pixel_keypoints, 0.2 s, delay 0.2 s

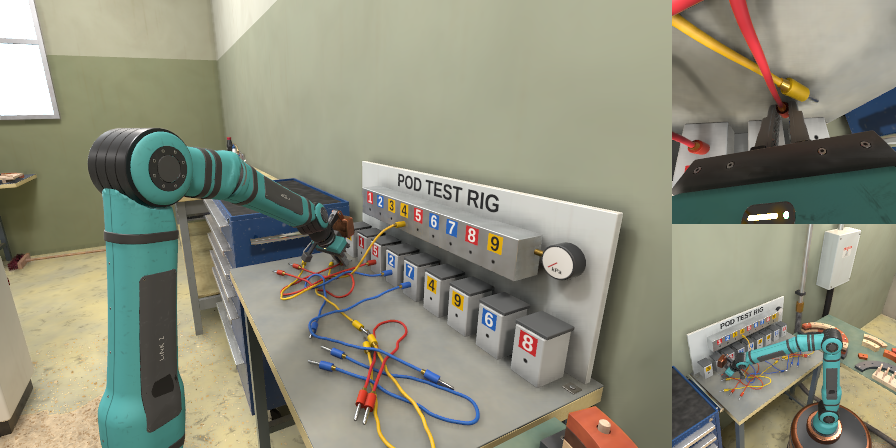R 22 123 1230, 42 62 66, -75 -16 64, 14. Camera 479, -2 -96 -28

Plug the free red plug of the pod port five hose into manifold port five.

R483492466503528469499526463
